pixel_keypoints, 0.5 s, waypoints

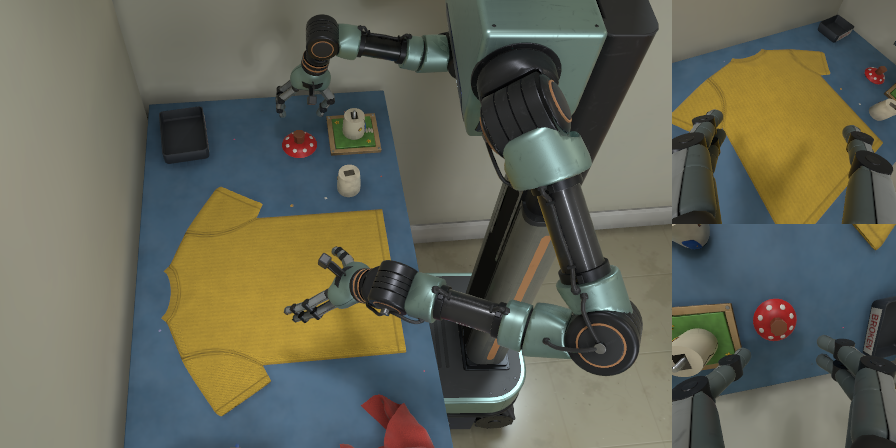R -81 -270 1648, -22 51 83, -97 -4 -24, 73, tips 0 -46 145, 12 44 147, -12 44 147. L -36 110 1306, -55 3 83, 53 -76 38, 126, tips 0 75 145, 12 -74 147, -12 -74 147. Base. Camera 1321, 1 -57 -82

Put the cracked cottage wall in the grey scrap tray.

R522278504507346490486294510t500499500i500501500m500501500 L516589500500541500458632500 B500500500
